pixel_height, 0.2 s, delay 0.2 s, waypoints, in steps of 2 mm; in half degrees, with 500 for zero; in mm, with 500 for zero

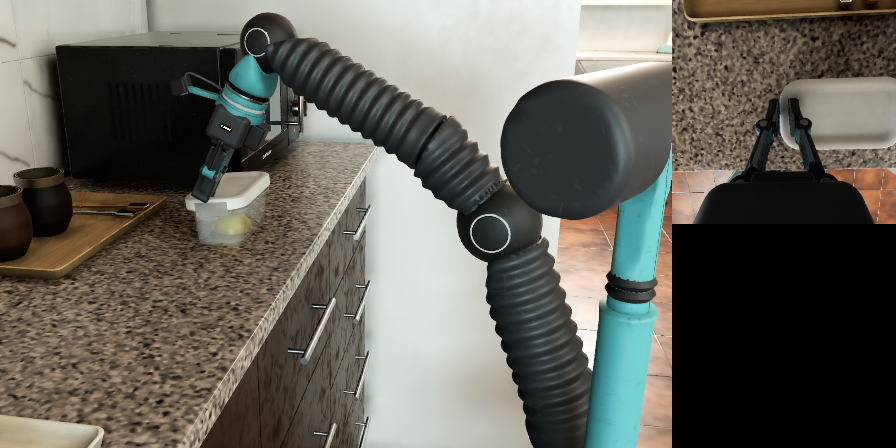R -193 281 1019, -44 89 9, 18 0 98, 11. Camera 1274, 0 31 95, 100 1 0

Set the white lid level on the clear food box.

R208189495501500503490
